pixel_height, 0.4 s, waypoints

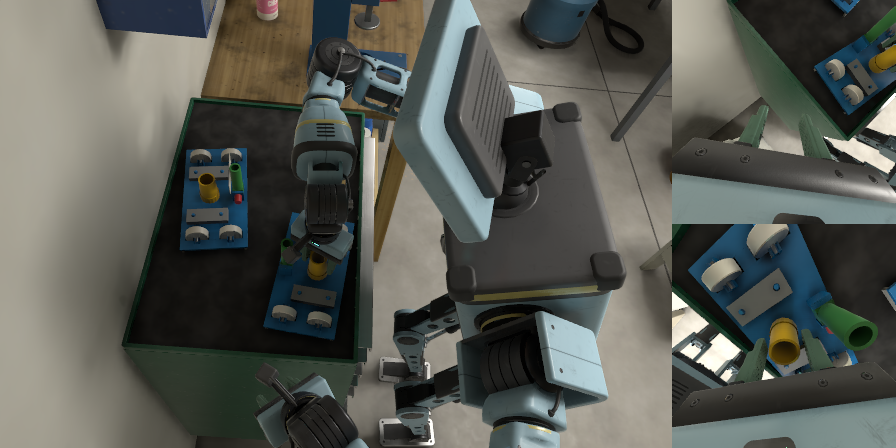R 34 954 520, -2 100 0, -87 -2 49, 48. L -33 898 238, -34 83 45, 81 1 58, 44. Base. Camera 1023, 6 84 54, 100 -7 0

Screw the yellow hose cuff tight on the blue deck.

R318260068500500500463 L276392124
